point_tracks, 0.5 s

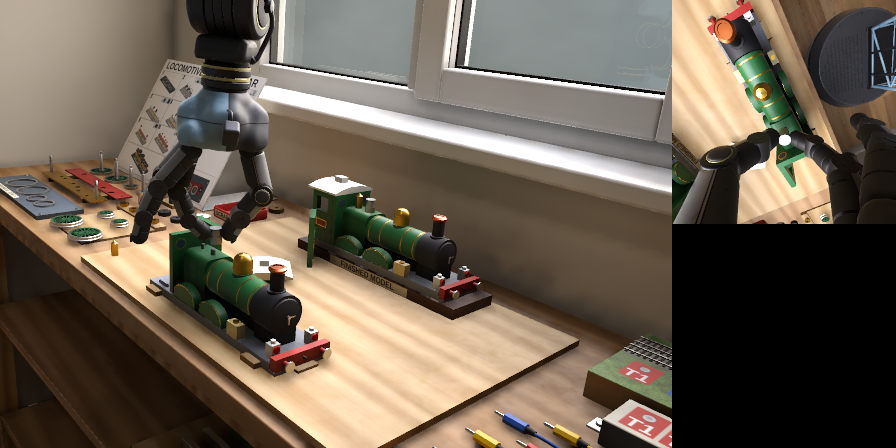R -155 1 852, -11 95 29, -97 -5 -22, 11, tips 0 -17 175, 30 95 176, 0 16 178, -30 95 176. Camera 397, 7 -95 -30
0: (221.4, 132.7, 0.817)
1: (227.7, 224.4, 0.855)
2: (203.8, 223.3, 0.848)
3: (0.000, -0.017, 0.175)
4: (0.030, 0.095, 0.176)
5: (0.000, 0.016, 0.178)
6: (-0.030, 0.095, 0.176)

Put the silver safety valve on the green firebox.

0: (219.2, 136.6, 0.819)
1: (220.4, 227.7, 0.856)
2: (204.9, 226.9, 0.851)
3: (0.000, -0.011, 0.173)
5: (0.000, 0.005, 0.173)
